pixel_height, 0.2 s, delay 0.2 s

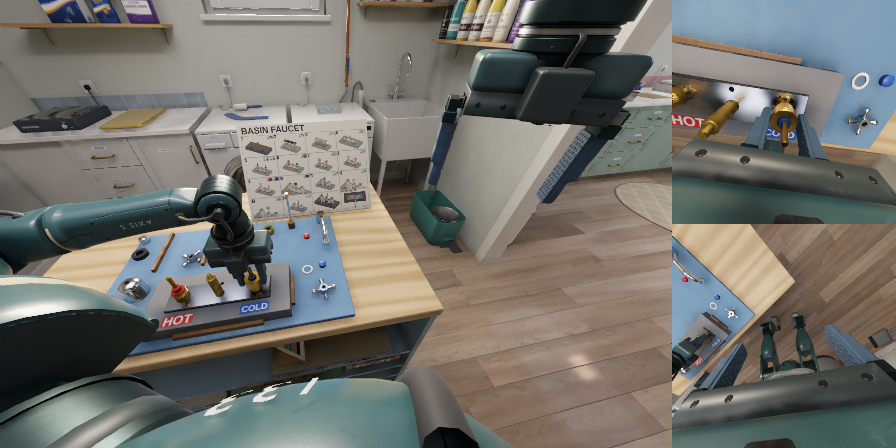R 180 135 232, 0 100 0, 94 0 -33, 110. L -181 410 291, 0 100 0, 99 0 12, 35. Base. Camera 493, 0 66 76, 100 0 0

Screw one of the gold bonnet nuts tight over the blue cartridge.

R488180357 L252278083500576500490 B500500500
